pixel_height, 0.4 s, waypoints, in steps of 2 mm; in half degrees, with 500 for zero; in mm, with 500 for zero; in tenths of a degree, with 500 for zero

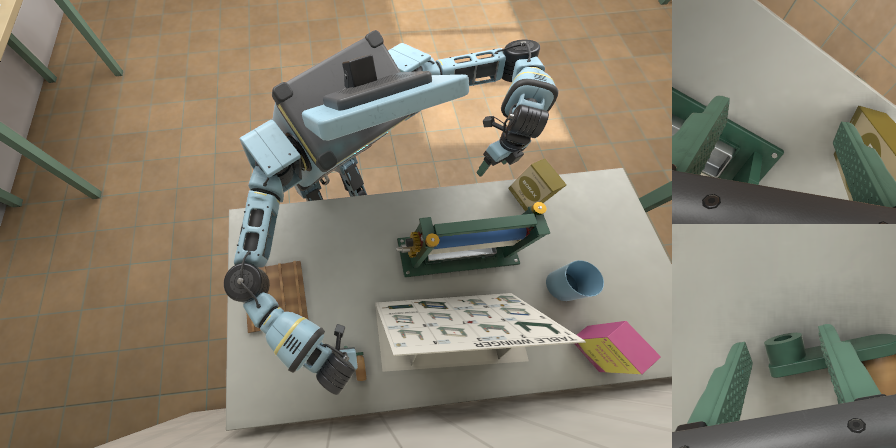R -22 1052 17, -2 97 24, 100 0 10, 52. L 466 888 548, 0 100 0, 88 0 47, 80. Base. Camera 1962, -2 93 38, 100 2 0

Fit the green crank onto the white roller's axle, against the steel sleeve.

R334349446 L492165537500500500500 B500500500
